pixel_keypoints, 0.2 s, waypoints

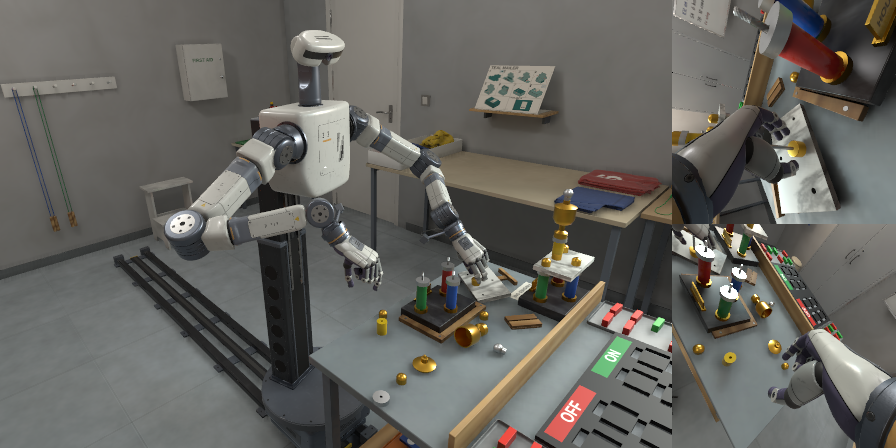R 70 155 1112, 3 92 39, 96 8 -28, 32, tips 15 14 125, 15 79 126, 7 44 74, -10 40 66, -21 39 59. L 461 168 1427, 44 79 44, -27 -35 90, 42, tips 15 -18 124, 23 -75 125, 6 -75 125, -10 -40 66, -21 -39 59. Base. Camera 775, -3 -92 -38

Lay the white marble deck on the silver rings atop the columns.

R526525500t500500500i500501500m500500499r500500499l500500500 L627539504633575501642586507t500495500i500505500m500505500r500500501l500500500 B500500500
